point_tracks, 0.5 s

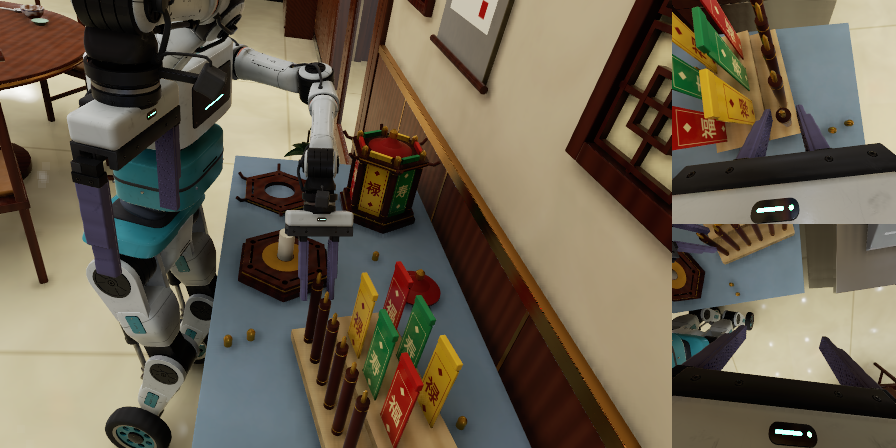R -232 6 568, -15 81 57, -19 54 -82, 128. L -38 139 955, -3 99 10, -97 -1 -24, 42. Base. Camera 834, 15 -81 -57
0: (131.3, 136.5, 0.500)
1: (170.3, 197.1, 0.629)
2: (104.8, 266.3, 0.508)
10: (317.7, 233.1, 0.944)
11: (300.7, 292.9, 0.948)
12: (331.1, 292.0, 0.963)
base: (0.000, 0.000, 0.000)

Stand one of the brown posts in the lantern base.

0: (131.3, 136.4, 0.500)
1: (170.3, 197.0, 0.629)
2: (104.8, 266.2, 0.508)
10: (317.7, 233.0, 0.943)
11: (311.1, 292.4, 0.953)
12: (320.9, 292.2, 0.958)
